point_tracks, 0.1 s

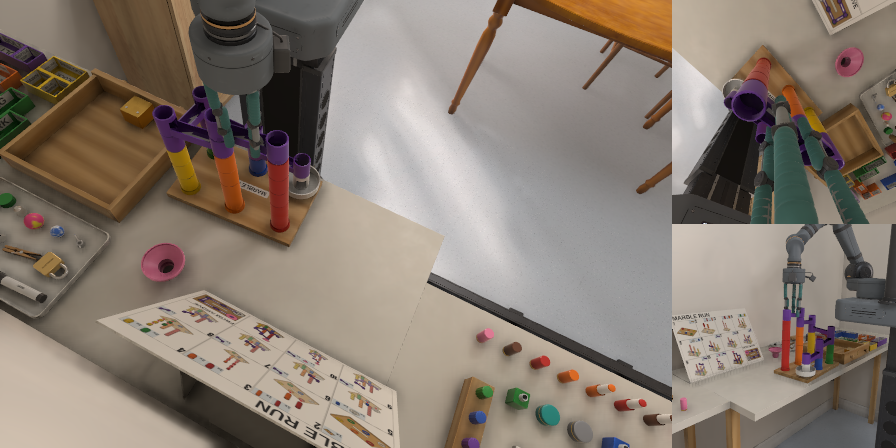R -148 -140 657, -10 49 87, -37 79 -49, 38. Base. Camera 791, 11 -48 -87
0: (236.9, 79.4, 0.553)
1: (253.4, 126.0, 0.671)
2: (236.3, 150.3, 0.643)
base: (0.000, 0.000, 0.000)

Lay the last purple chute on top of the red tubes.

0: (236.6, 80.3, 0.554)
1: (252.3, 127.7, 0.671)
2: (236.9, 149.7, 0.645)
